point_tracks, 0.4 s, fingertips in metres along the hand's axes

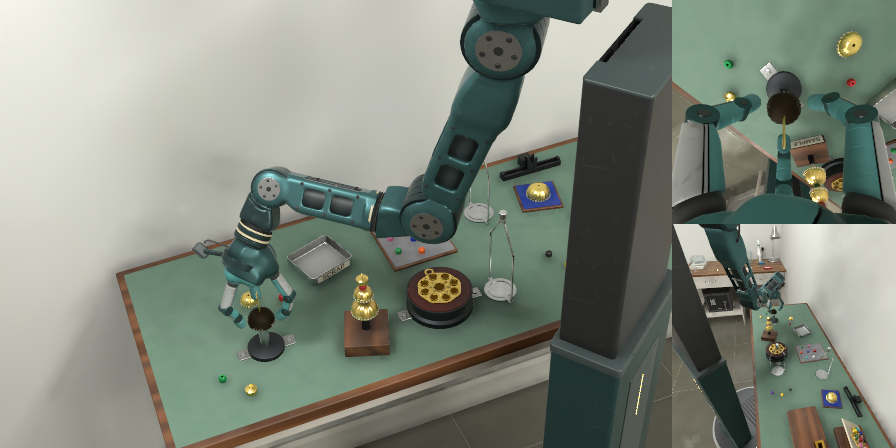R -135 148 1780, 8 76 65, 74 -48 47, 62, tips 0 -40 152, 34 20 152, -34 20 152. Base. Camera 2179, -8 -76 -65
0: (248.7, 257.5, 1.702)
1: (239.4, 320.1, 1.761)
2: (276.0, 295.7, 1.799)
3 thumb: (0.000, -0.040, 0.152)
4 index: (0.034, 0.020, 0.152)
5 middle: (-0.034, 0.020, 0.152)
base: (0.000, 0.000, 0.000)

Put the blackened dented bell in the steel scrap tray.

0: (250.2, 265.3, 1.713)
1: (240.6, 327.3, 1.772)
2: (277.2, 302.9, 1.811)
4 index: (0.035, 0.020, 0.152)
